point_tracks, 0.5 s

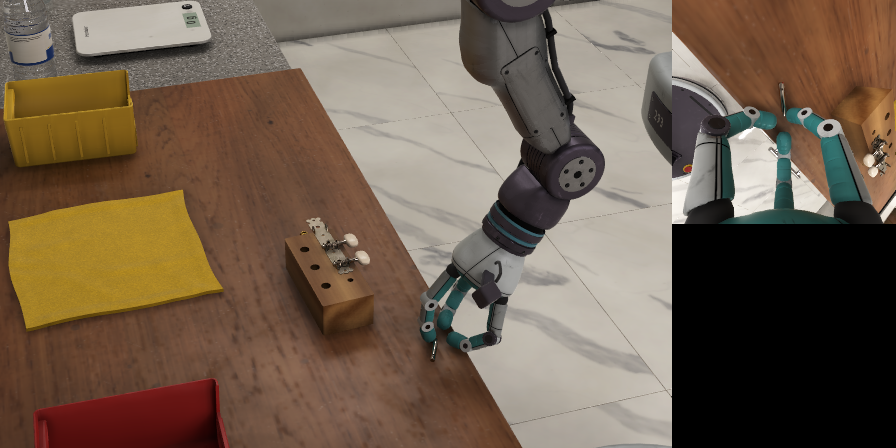R 109 116 1155, -49 79 37, -66 -61 43, 14, tips 0 -15 111, 9 5 123, -13 8 111. Camera 762, -1 -82 -57
0: (500.6, 243.4, 1.111)
1: (450.0, 343.1, 1.147)
2: (427.4, 322.1, 1.162)
3: (0.000, -0.015, 0.111)
4: (0.009, 0.005, 0.123)
5: (-0.013, 0.008, 0.111)

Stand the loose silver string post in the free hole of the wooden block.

0: (509.5, 244.2, 1.110)
1: (459.0, 344.1, 1.146)
2: (436.1, 323.2, 1.161)
3: (0.000, -0.016, 0.111)
5: (-0.014, 0.007, 0.111)
